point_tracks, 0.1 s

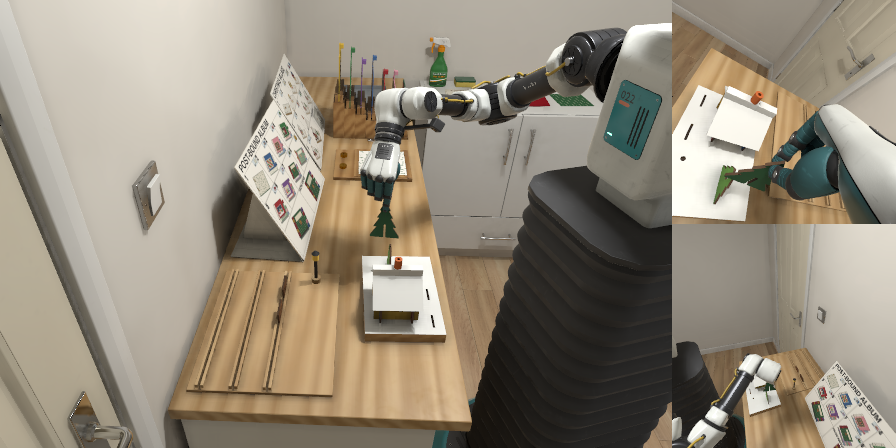R 110 -43 1118, -2 87 49, -29 47 -84, 0, tips 17 38 124, 18 52 126, 6 45 63, -10 43 56, -22 42 51. Base. Camera 810, 0 -82 -57
0: (388.0, 153.7, 1.059)
1: (384.8, 202.0, 1.126)
2: (383.0, 205.9, 1.110)
3: (0.017, 0.038, 0.124)
4: (0.018, 0.052, 0.126)
5: (0.006, 0.045, 0.063)
6: (-0.010, 0.043, 0.056)
7: (-0.022, 0.042, 0.051)
base: (0.000, 0.000, 0.000)

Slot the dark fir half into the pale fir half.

0: (394.6, 159.2, 1.054)
1: (391.5, 207.6, 1.121)
2: (390.6, 211.6, 1.104)
3: (0.020, 0.053, 0.119)
4: (0.019, 0.037, 0.120)
5: (0.006, 0.045, 0.062)
6: (-0.011, 0.043, 0.055)
7: (-0.021, 0.041, 0.051)
base: (0.000, 0.000, -0.001)
